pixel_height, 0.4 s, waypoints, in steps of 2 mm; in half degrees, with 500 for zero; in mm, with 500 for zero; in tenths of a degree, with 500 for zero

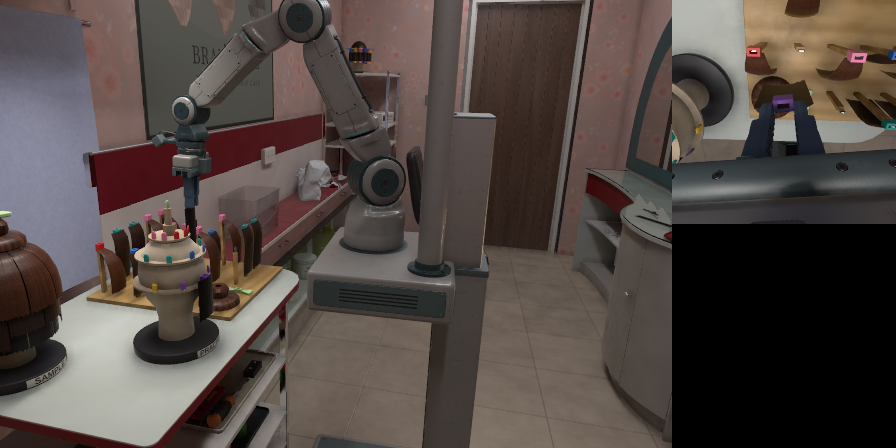R -355 288 1207, -6 100 0, 14 0 99, 18. Base. Camera 1355, 0 27 96, 100 -2 0

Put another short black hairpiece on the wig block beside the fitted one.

R218235510501446501494 B500500500
